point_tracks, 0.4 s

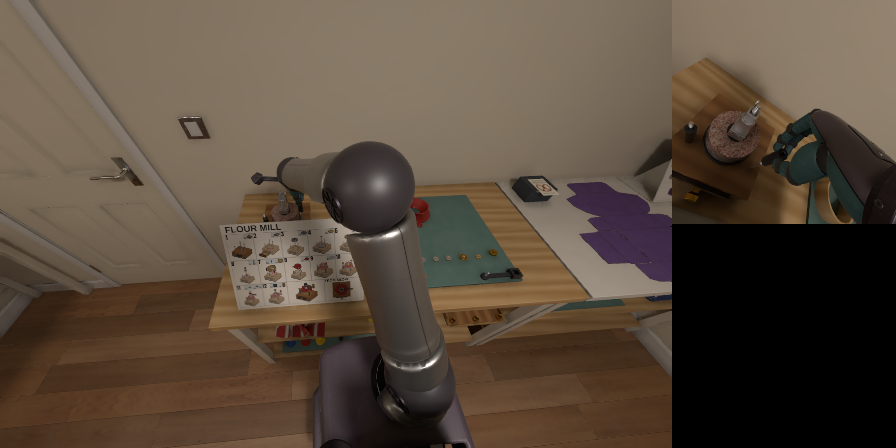R -130 -84 789, -1 63 78, -4 -78 63, 8, tips 14 34 124, 24 56 126, 6 58 125, -10 43 56, -22 42 51. Base. Camera 759, 0 -65 -76
0: (293.4, 171.5, 0.695)
1: (297.7, 201.9, 0.780)
2: (298.2, 196.2, 0.798)
3: (0.014, 0.034, 0.124)
4: (0.024, 0.056, 0.126)
5: (0.006, 0.058, 0.125)
6: (-0.010, 0.043, 0.056)
7: (-0.022, 0.042, 0.051)
base: (0.000, 0.000, 0.000)

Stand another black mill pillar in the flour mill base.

0: (294.0, 174.4, 0.703)
1: (298.0, 203.3, 0.790)
2: (298.4, 199.3, 0.803)
3: (0.018, 0.048, 0.119)
4: (0.022, 0.046, 0.122)
5: (0.006, 0.053, 0.123)
7: (-0.021, 0.042, 0.051)
